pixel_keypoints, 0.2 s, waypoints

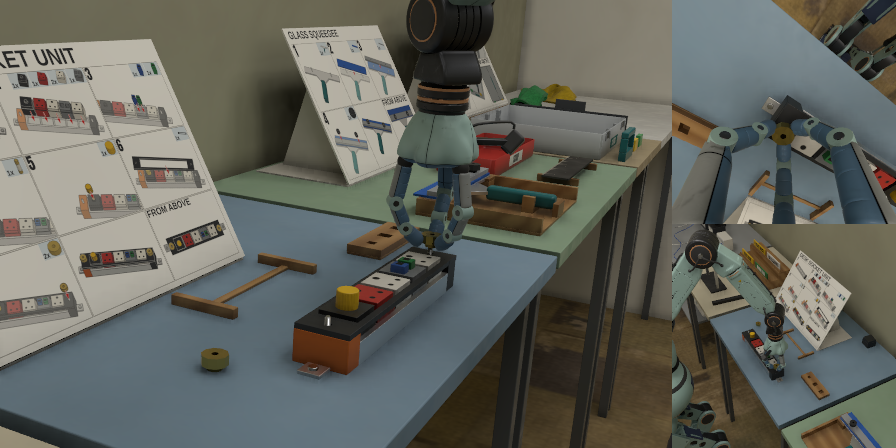R 114 12 1043, -5 96 29, -39 24 -89, 19, tips 0 -19 146, 16 9 146, -14 8 146. Base. Camera 1145, 6 -96 -26

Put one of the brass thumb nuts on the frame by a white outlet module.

R601372500596515494590522507t500511495i489490493m511491494 B500501500
